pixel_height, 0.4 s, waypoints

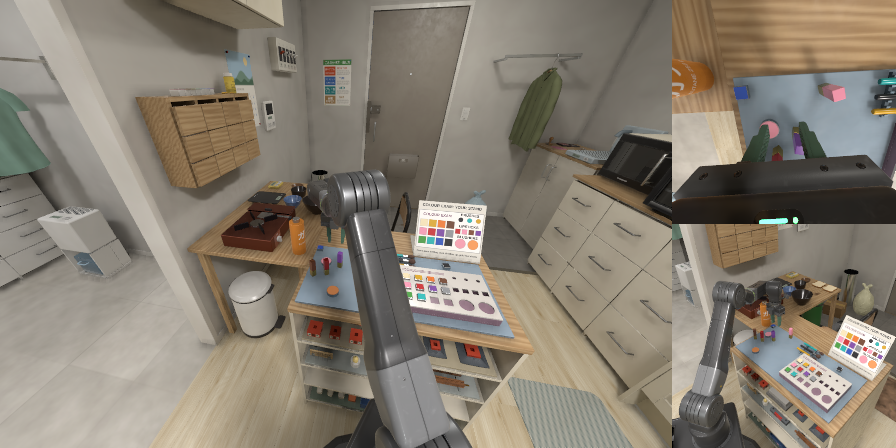R 1 529 739, 1 100 0, 99 -1 -16, 42. Base. Camera 639, 0 52 85, 100 0 0

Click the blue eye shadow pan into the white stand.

R321237078500499501500 B500500500
